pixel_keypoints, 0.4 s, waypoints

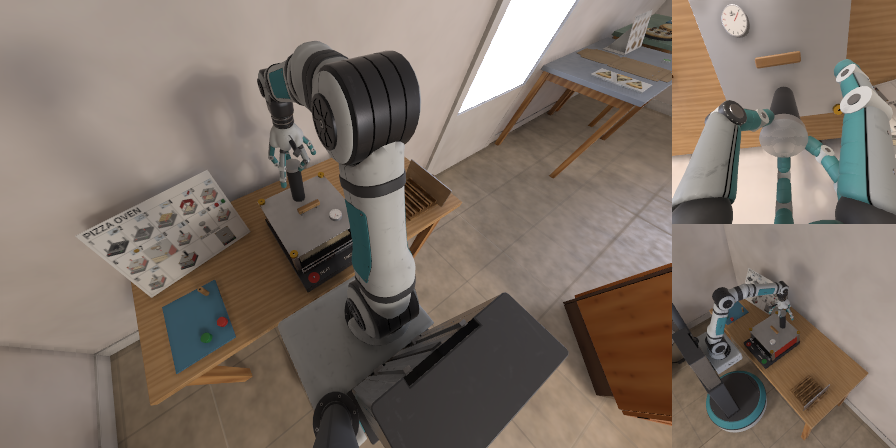R -148 -202 758, 0 56 83, -88 -39 26, 51, tips 0 -32 146, 89 -29 145, 20 27 146, -20 28 146, -89 -29 145. Base. Camera 845, 0 -56 -83

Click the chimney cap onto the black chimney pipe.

R450371520463420520450412514t500533481i500500500m482472482r519472482l500500500
